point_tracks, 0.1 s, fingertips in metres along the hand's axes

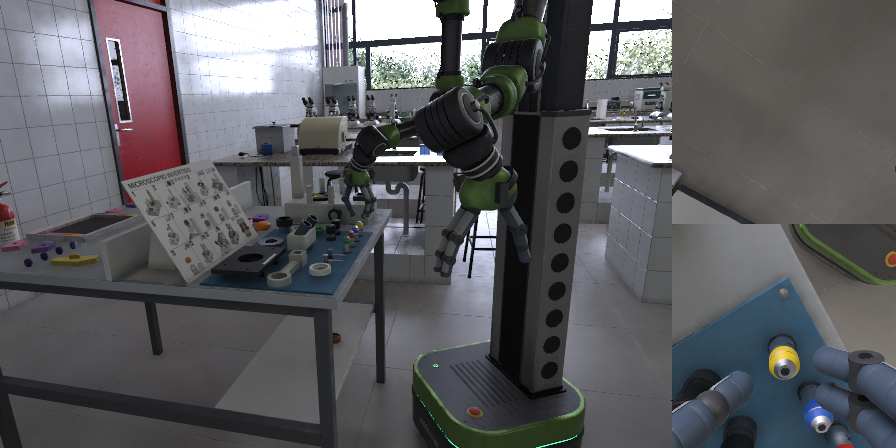R 74 -37 1463, 8 97 23, 76 9 -64, 35, tips 0 -26 145, 12 25 147, -12 25 147. L 240 58 734, 4 96 27, 97 -11 23, 126, tips 0 75 145, 12 -74 147, -12 -74 147. Base. Camera 438, -4 -96 -27
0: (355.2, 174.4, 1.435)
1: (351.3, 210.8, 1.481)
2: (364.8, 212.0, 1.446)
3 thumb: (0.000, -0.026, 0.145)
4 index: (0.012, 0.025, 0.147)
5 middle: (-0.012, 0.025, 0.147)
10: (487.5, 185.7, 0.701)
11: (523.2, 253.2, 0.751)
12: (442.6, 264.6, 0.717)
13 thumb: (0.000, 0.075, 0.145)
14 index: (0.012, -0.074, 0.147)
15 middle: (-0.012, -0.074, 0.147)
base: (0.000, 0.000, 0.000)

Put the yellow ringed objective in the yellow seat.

0: (354.9, 182.5, 1.439)
1: (351.8, 218.5, 1.483)
2: (363.2, 219.9, 1.453)
3 thumb: (0.000, -0.021, 0.145)
4 index: (0.012, 0.020, 0.147)
5 middle: (-0.012, 0.020, 0.147)
10: (487.3, 185.8, 0.702)
11: (523.1, 253.3, 0.751)
12: (442.5, 264.8, 0.717)
